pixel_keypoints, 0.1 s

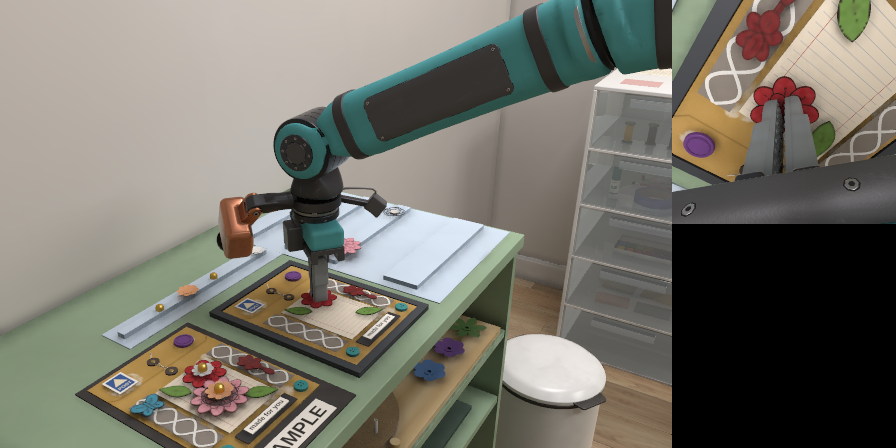R -25 97 932, 2 91 42, 30 39 -87, 4. Camera 494, -2 -91 -42

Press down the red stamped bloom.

R478471494479577497484591493
